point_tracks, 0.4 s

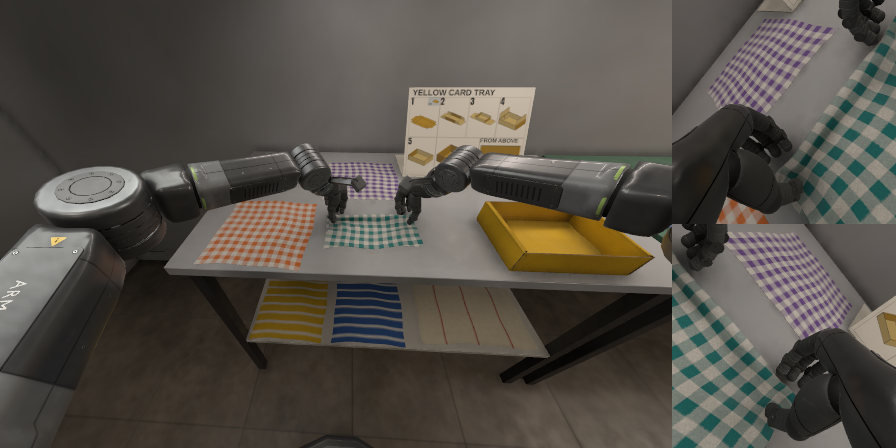R 199 -24 640, 1 75 66, -30 -63 72, 34, tips 15 24 123, 21 71 125, 4 73 125, -13 70 122, -27 72 109. L 2 -28 648, 1 75 66, -39 61 -69, 33, tips 15 -24 124, 21 -72 125, 4 -73 125, -12 -70 122, -27 -72 109. Base. Head 3 32. Camera 1270, -1 -75 -66
0: (413.8, 177.3, 0.560)
1: (409.6, 220.3, 0.620)
2: (399.8, 209.0, 0.659)
3: (0.015, 0.024, 0.123)
4: (0.021, 0.071, 0.125)
5: (0.004, 0.073, 0.125)
6: (-0.013, 0.070, 0.122)
7: (-0.027, 0.072, 0.109)
10: (335.4, 176.5, 0.568)
11: (332.1, 218.8, 0.629)
12: (339.2, 208.1, 0.666)
13: (0.015, -0.024, 0.124)
14: (0.021, -0.072, 0.125)
15: (0.004, -0.073, 0.125)
16: (-0.012, -0.070, 0.122)
17: (-0.027, -0.072, 0.109)
base: (0.000, 0.000, 0.000)
head: (0.053, 0.559)

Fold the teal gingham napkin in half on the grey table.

0: (418.0, 164.8, 0.522)
1: (413.1, 210.9, 0.586)
2: (402.1, 200.9, 0.619)
3: (0.015, 0.024, 0.124)
4: (0.021, 0.070, 0.125)
5: (0.004, 0.071, 0.125)
7: (-0.027, 0.073, 0.109)
10: (337.2, 165.8, 0.523)
11: (332.2, 211.7, 0.587)
12: (341.2, 201.0, 0.622)
13: (0.015, -0.022, 0.124)
14: (0.021, -0.071, 0.125)
15: (0.004, -0.071, 0.125)
16: (-0.012, -0.071, 0.122)
17: (-0.027, -0.073, 0.109)
